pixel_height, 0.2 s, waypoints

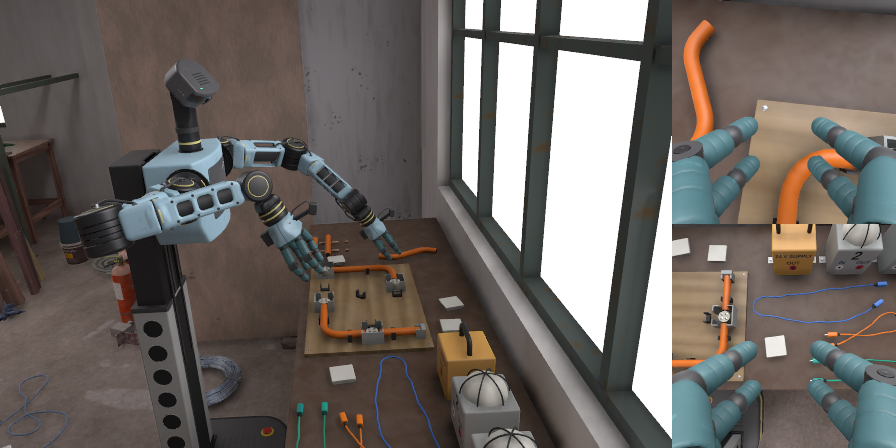R -86 512 1105, 49 87 1, 1 1 -100, 42, tips 19 -29 131, 19 29 131, -19 29 131, -19 -28 131. L 143 746 1702, 54 84 7, 11 1 -99, 42, tips 19 30 131, 19 -29 131, -19 -29 131, -19 29 131. Base. Camera 832, -2 35 94, 100 6 0

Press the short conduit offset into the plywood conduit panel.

R311265320499500500501t500500500i500500500m500499499r500500500 L402237086501469497501t500501500i500500500m500501500r500500500 B500500500
